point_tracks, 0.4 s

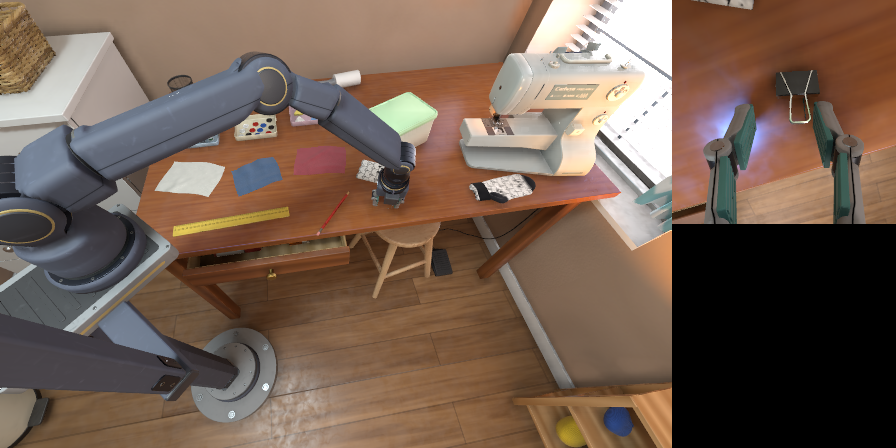R 140 -62 775, 3 31 95, 99 12 -8, 46. Camera 1393, 0 -54 -84
0: (392.2, 181.3, 0.661)
1: (373.4, 199.2, 0.778)
2: (397.2, 202.0, 0.773)

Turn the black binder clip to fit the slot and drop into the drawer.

0: (392.1, 181.2, 0.661)
1: (377.1, 199.5, 0.777)
2: (393.5, 201.4, 0.773)
